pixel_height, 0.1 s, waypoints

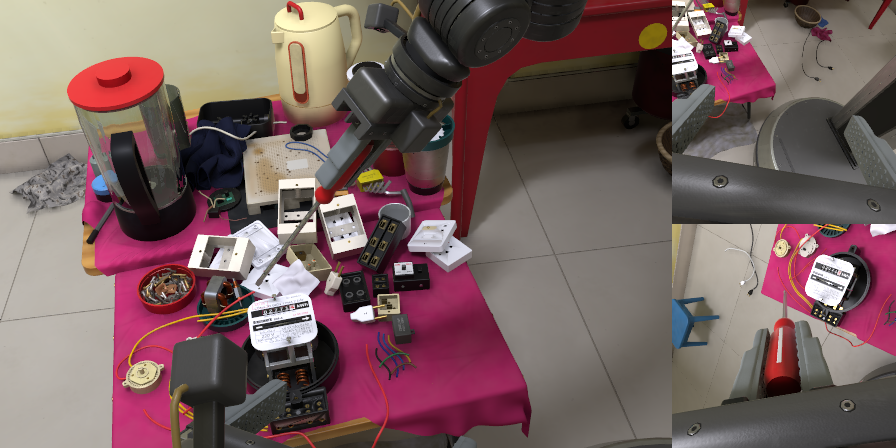R -37 460 601, -62 79 0, 60 48 64, 20. L -18 379 250, 39 49 78, 91 -5 -42, 110. Camera 808, -6 66 75, 100 9 0

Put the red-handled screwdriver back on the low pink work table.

R378170347518481522480 L358430427
